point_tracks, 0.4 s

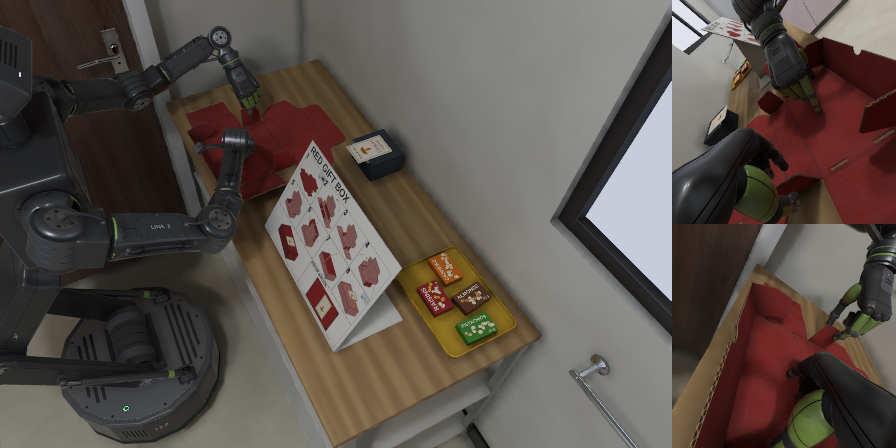R -293 -179 1613, 0 60 80, -17 -79 59, 68, tips 14 -11 123, 14 100 125, 6 44 73, -10 41 65, -21 39 59. L -282 -364 1687, 9 55 83, -56 -67 50, 17, tips 15 -24 125, 15 -69 125, 6 -44 74, -10 -40 67, -22 -39 60. Base. Camera 1188, 3 -61 -79
0: (231.6, 134.3, 1.517)
1: (238.6, 174.2, 1.587)
2: (236.8, 153.1, 1.639)
3: (0.014, -0.011, 0.123)
4: (0.014, 0.100, 0.125)
5: (0.006, 0.044, 0.073)
6: (-0.010, 0.041, 0.065)
7: (-0.021, 0.039, 0.059)
10: (236.3, 78.0, 1.587)
11: (242.7, 104.2, 1.696)
12: (248.3, 110.8, 1.678)
13: (0.015, -0.024, 0.125)
14: (0.015, -0.069, 0.125)
15: (0.006, -0.044, 0.074)
16: (-0.010, -0.040, 0.067)
17: (-0.022, -0.039, 0.060)
base: (0.000, 0.000, 0.000)

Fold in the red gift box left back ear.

0: (232.1, 137.2, 1.527)
1: (238.9, 176.8, 1.595)
2: (237.3, 156.9, 1.647)
3: (0.015, -0.008, 0.125)
4: (0.015, 0.101, 0.126)
10: (237.0, 79.3, 1.593)
11: (243.9, 106.0, 1.700)
12: (248.3, 111.2, 1.685)
13: (0.015, -0.031, 0.124)
14: (0.014, -0.066, 0.125)
17: (-0.021, -0.039, 0.060)
